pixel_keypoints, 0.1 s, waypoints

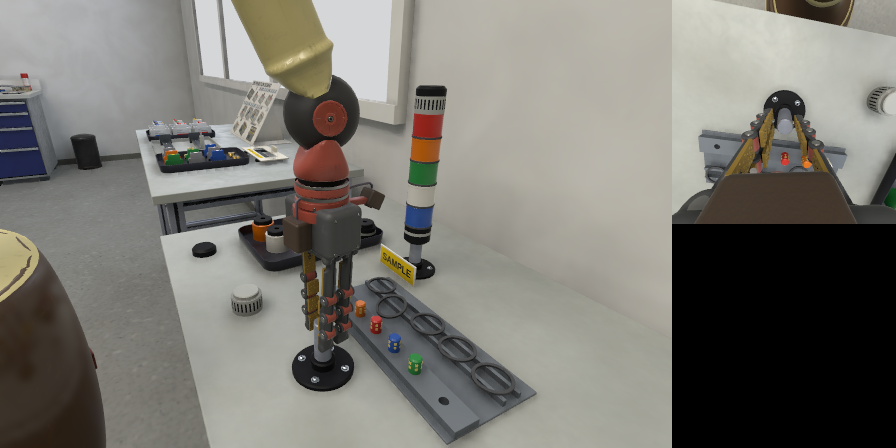R -18 136 520, -1 92 39, -63 -31 71, 34. Camera 405, 1 -92 -39

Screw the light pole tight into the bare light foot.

R487528501499660502474632499
